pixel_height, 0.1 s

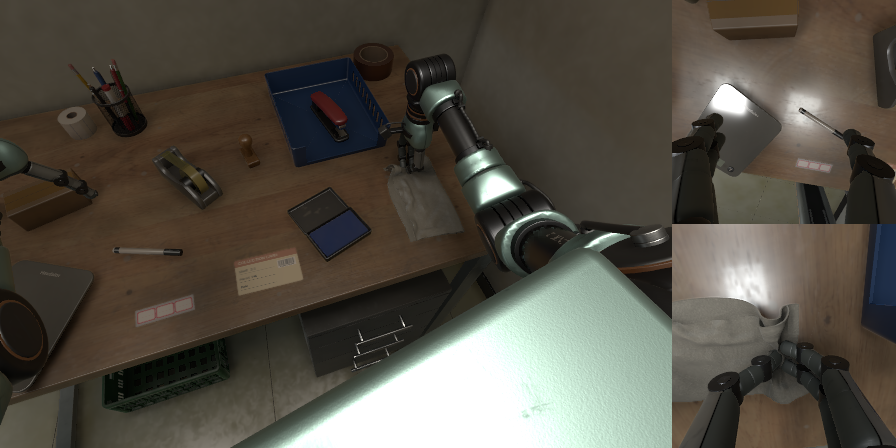R 172 628 577, 2 100 2, -23 -2 97, 0, tips 0 -11 146, 12 4 147, -12 4 148. L -493 487 349, 0 100 0, 88 0 47, 126, tips 0 75 145, 12 -74 147, -12 -74 147. Camera 647, 0 84 55, 100 0 0

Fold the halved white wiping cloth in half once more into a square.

R408165017500500500501t500512495i500494496m500490496 L040207160500500500500
